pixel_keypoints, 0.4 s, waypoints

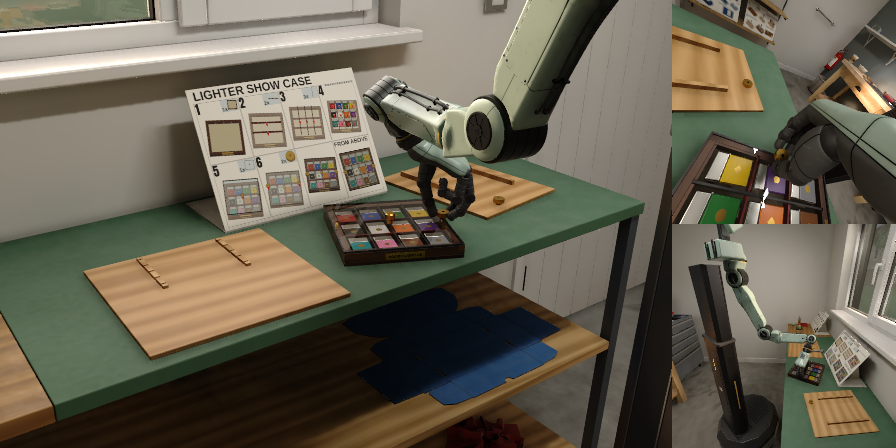R 216 -30 1523, -1 91 41, 100 3 -4, 17, tips 19 37 149, 31 73 150, 7 73 150, -14 51 70. Base. Camera 629, 1 -92 -40

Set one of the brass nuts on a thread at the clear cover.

R609393501600476500610477500t503508498i499497499m500495498r500501498 B500500500
